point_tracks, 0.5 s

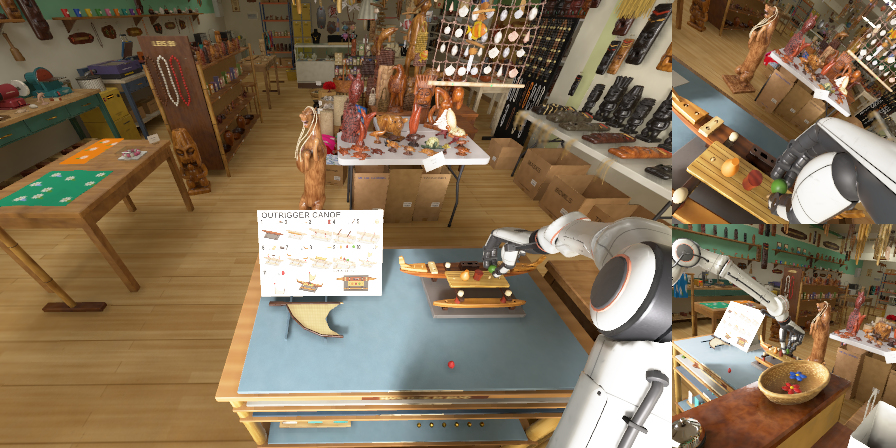R 506 138 869, 0 78 63, -1 -63 78, 17, tips 21 46 177, 34 83 178, 9 84 178, -15 61 79, -31 59 72. Base. Camera 804, 0 -78 -62
0: (507.8, 238.5, 0.793)
1: (495.5, 270.6, 0.855)
2: (490.2, 261.9, 0.883)
3: (0.021, 0.046, 0.177)
4: (0.034, 0.083, 0.178)
5: (0.009, 0.084, 0.178)
6: (-0.015, 0.061, 0.079)
7: (-0.031, 0.059, 0.072)
base: (0.000, 0.000, 0.000)

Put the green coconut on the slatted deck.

0: (507.6, 241.9, 0.797)
1: (494.6, 272.1, 0.864)
2: (491.4, 267.0, 0.881)
3: (0.022, 0.056, 0.174)
4: (0.033, 0.079, 0.177)
5: (0.009, 0.080, 0.176)
6: (-0.015, 0.062, 0.079)
7: (-0.030, 0.059, 0.072)
